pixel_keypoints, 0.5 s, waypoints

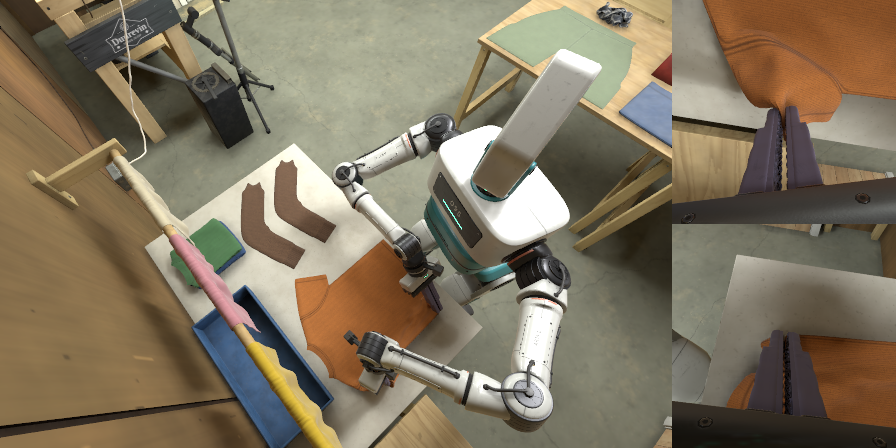R 319 263 1086, 46 77 45, -76 60 -25, 3. L 143 435 963, 23 60 76, 52 -74 42, 5. Base. Camera 1152, -4 -42 -91

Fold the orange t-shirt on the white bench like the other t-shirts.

R597599480603627506600631508 L558739516558735529554752526 B500500500
